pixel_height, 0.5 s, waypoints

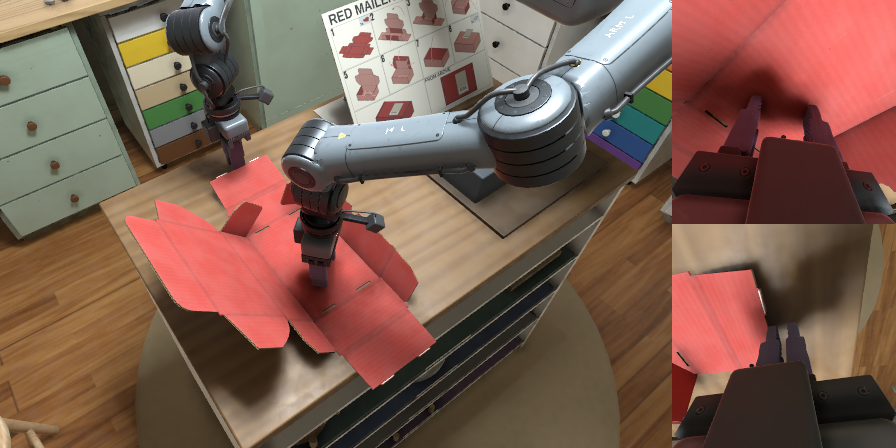R -210 751 784, 3 100 -4, -60 5 80, 10. L -22 772 528, 0 100 0, 23 0 97, 50. Base. Camera 787, 0 78 63, 100 0 0

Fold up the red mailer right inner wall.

R243159067487500492502 L323267009500500500501 B500500500
